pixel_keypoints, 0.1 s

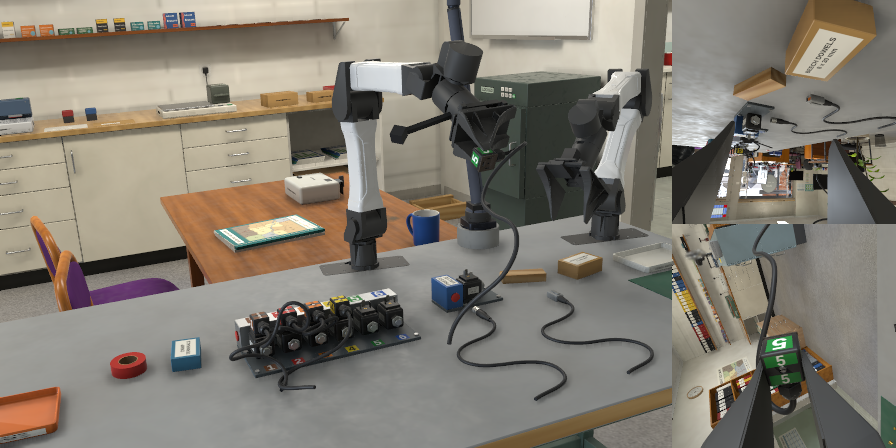R 225 -108 1071, 37 60 -71, -6 78 63, 27. L 499 -15 1470, -46 84 -28, 63 9 -77, 75. Camera 551, -6 -96 -29

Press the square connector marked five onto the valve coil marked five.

R584344491614390490611419485 L752419500752490500712485500
